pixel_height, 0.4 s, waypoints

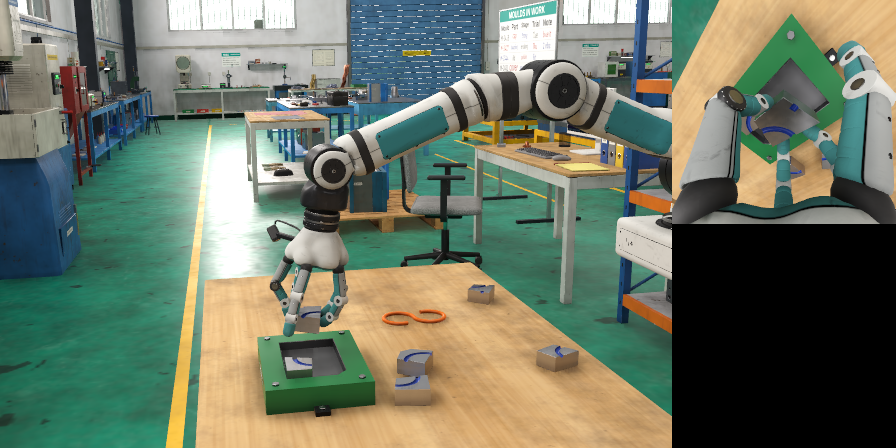R -54 410 1177, -15 99 -1, 99 15 0, 48, tips 0 -33 146, 89 -29 145, 19 25 145, -19 25 146, -90 -29 145. Base. Camera 520, 0 21 98, 100 2 0

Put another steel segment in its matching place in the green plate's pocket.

R299327092503494493485t500518493i501500500m502487496r498486496l500500500 B500500500
